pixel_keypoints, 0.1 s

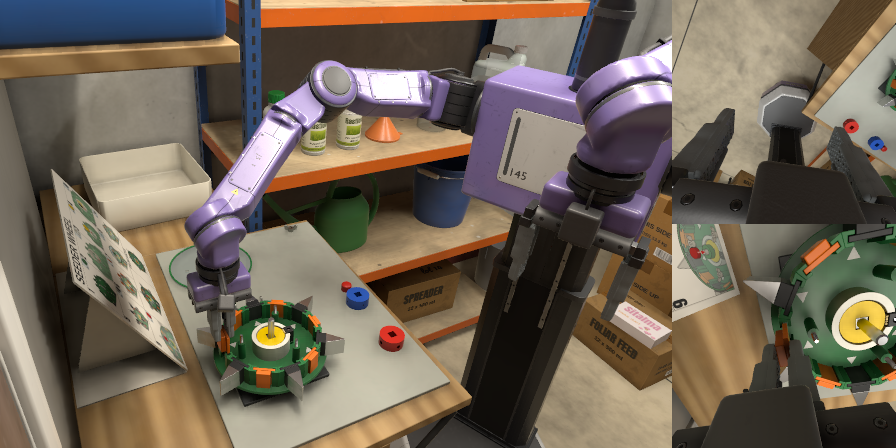R -200 186 910, -7 85 52, 87 -20 45, 13. L 258 70 589, -7 85 52, -79 -36 49, 94. Base. Camera 770, 7 -85 -52

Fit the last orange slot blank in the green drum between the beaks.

R383580504381663507392658501 L758451500 B500500500
